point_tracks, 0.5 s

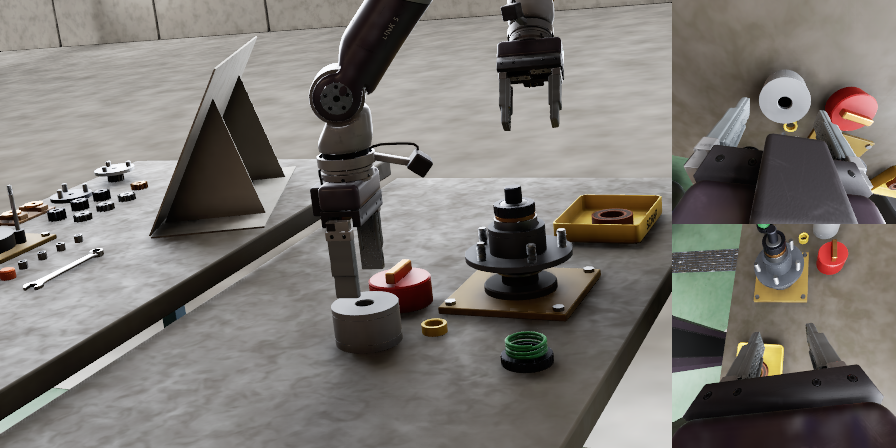R 286 -156 1650, -7 92 -38, -96 5 29, 60. L 30 60 1372, 12 95 27, 31 -30 90, 94. Base. Camera 520, -12 -96 -27
0: (529.5, 47.1, 1.696)
1: (556.7, 115.2, 1.638)
2: (502.2, 119.1, 1.661)
10: (347.7, 177.6, 1.340)
11: (372.4, 257.1, 1.424)
12: (345.5, 288.4, 1.321)
base: (0.000, 0.000, 0.000)

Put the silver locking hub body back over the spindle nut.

0: (529.5, 47.1, 1.696)
1: (556.7, 115.2, 1.639)
2: (502.3, 119.2, 1.661)
10: (349.7, 189.2, 1.344)
11: (373.4, 268.0, 1.429)
12: (347.1, 299.8, 1.325)
